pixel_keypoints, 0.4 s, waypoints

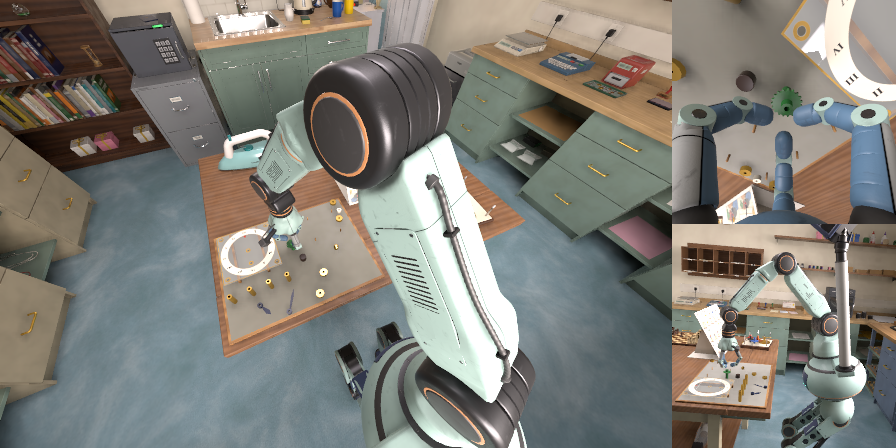R -140 48 711, 1 57 82, -54 -69 49, 22, tips 0 -20 132, 16 9 132, -17 9 132. Base. Head -24 55. Camera 679, 0 -57 -82

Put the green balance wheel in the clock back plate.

R447488502458531498450513504t500500500i501500500m499500501 B500500500 E501500
